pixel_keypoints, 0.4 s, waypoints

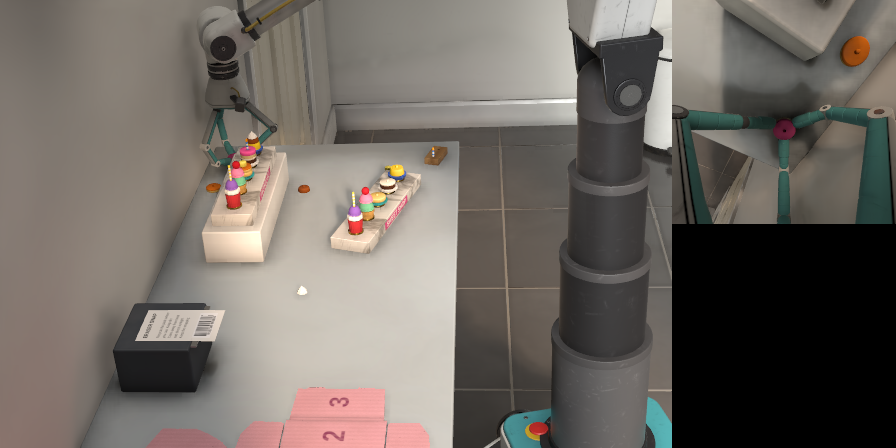R -197 -108 2226, 7 87 49, -99 1 13, 24, tips 0 -18 167, 16 9 167, -16 9 167. Base. Camera 964, -8 -87 -49

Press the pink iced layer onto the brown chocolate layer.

R449291466463375470449380465t500503498i495497498m505497498
